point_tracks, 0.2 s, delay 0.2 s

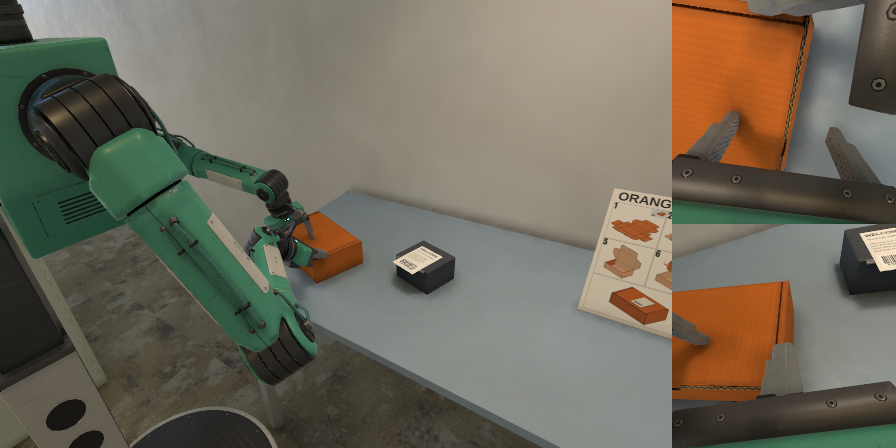R -39 83 1124, 67 15 73, 66 33 -68, 0. L -118 61 1200, 26 78 57, -82 50 -30, 95. Base. Camera 712, -8 -87 -49
0: (288.4, 248.3, 1.037)
1: (318.7, 251.6, 1.130)
2: (323.2, 254.3, 1.117)
10: (281.7, 211.3, 1.132)
11: (278.9, 253.3, 1.183)
12: (311.5, 233.6, 1.218)
base: (0.000, 0.000, 0.000)

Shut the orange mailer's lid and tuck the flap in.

0: (289.2, 251.3, 1.041)
1: (318.8, 255.5, 1.135)
2: (323.4, 258.3, 1.121)
10: (282.4, 214.1, 1.137)
11: (279.2, 255.8, 1.188)
12: (311.7, 236.4, 1.223)
